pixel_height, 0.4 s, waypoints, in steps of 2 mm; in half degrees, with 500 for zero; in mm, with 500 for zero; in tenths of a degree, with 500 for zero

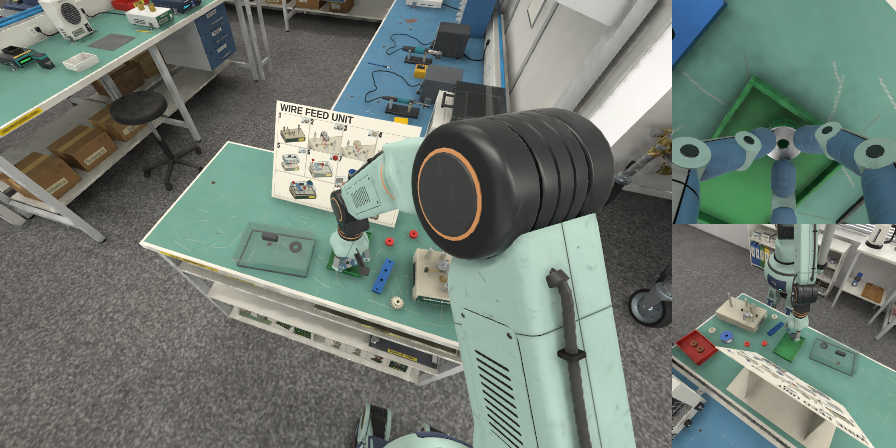R 32 674 351, -1 100 1, -98 -1 17, 17, tips 0 -15 145, 15 8 145, -15 8 145. Base. Camera 1525, 0 82 58, 100 0 0

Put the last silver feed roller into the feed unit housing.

R347258432500500500485t500507498i490495495m510495495 B500500500
